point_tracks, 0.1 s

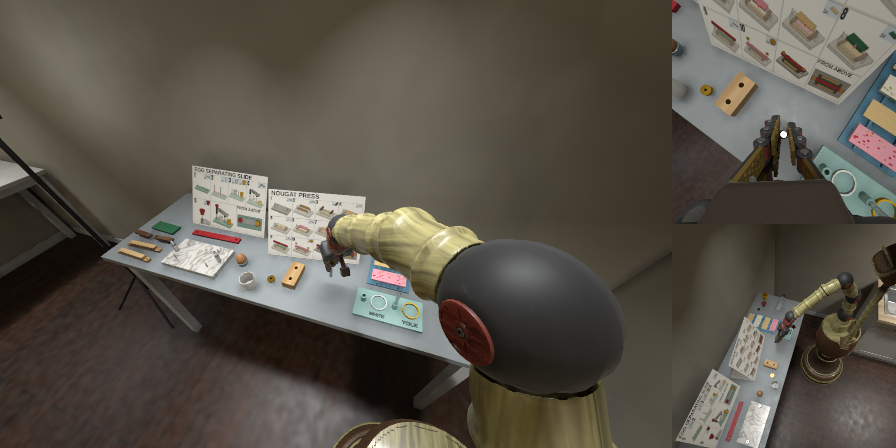R -19 145 813, -14 47 87, 93 -23 27, 11. Camera 806, 0 -74 -67
0: (334.0, 251.0, 0.709)
1: (325.7, 264.1, 0.809)
2: (333.6, 261.7, 0.818)

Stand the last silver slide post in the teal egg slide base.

0: (348.4, 257.9, 0.691)
1: (340.5, 269.6, 0.795)
2: (345.8, 268.3, 0.799)
